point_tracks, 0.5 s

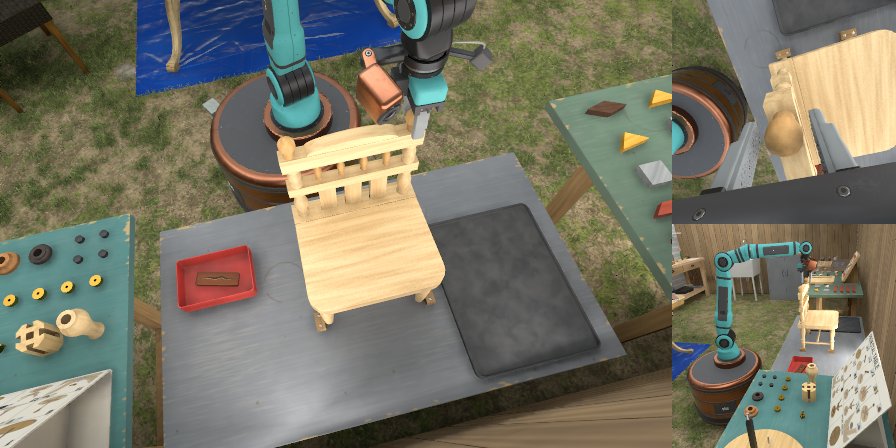R 138 -184 700, 6 47 88, 18 87 -47, 46. Base. Camera 970, -6 -46 -88
0: (421.7, 63.9, 0.595)
1: (407.8, 106.0, 0.716)
2: (417.8, 133.6, 0.685)
base: (0.000, 0.000, 0.000)

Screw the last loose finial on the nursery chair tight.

0: (425.4, -7.3, 0.524)
1: (408.0, 49.6, 0.649)
2: (421.8, 84.3, 0.611)
